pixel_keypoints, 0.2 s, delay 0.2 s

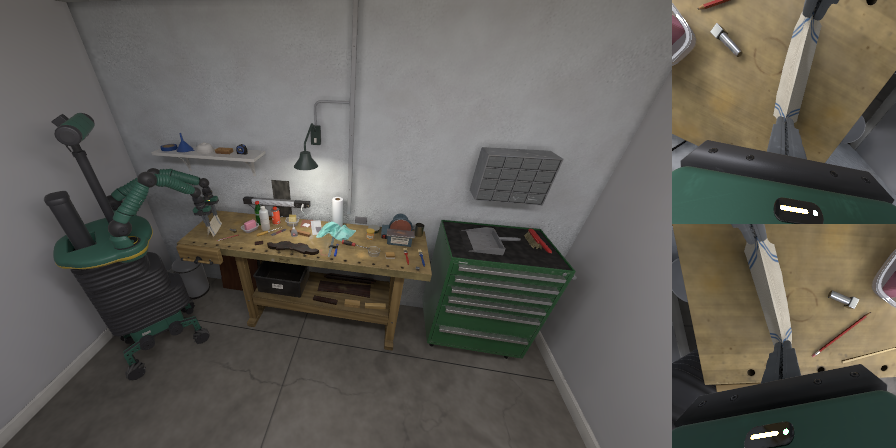R -938 5 2003, 8 84 53, 100 -10 1, 2. L -947 -80 2140, 8 85 53, -100 10 -1, 2. Base. Camera 1163, 0 -85 -53

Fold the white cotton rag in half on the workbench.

R364480502368502502369501502 L372465502376486502377485502 B500500500
